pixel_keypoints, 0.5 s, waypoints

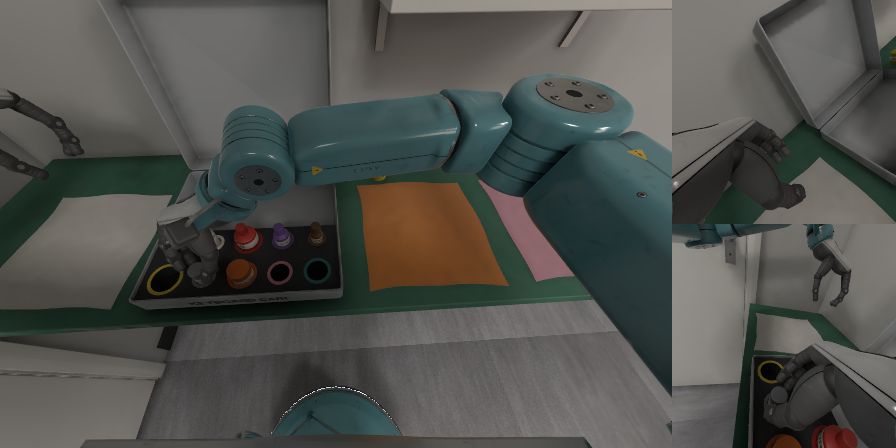R -211 66 334, -19 85 49, -88 -37 30, 34, tips 15 22 125, 22 71 125, 4 71 125. L -439 -102 348, 21 60 77, -15 80 -58, 43, tips 15 -18 124, 21 -76 126, 4 -76 126. Base. Camera 374, 0 -59 -81

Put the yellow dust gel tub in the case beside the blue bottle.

R343387340375544354338505393t500488500i500512500m500513500 L117272500t500500500i500500500m500500500 B500500500
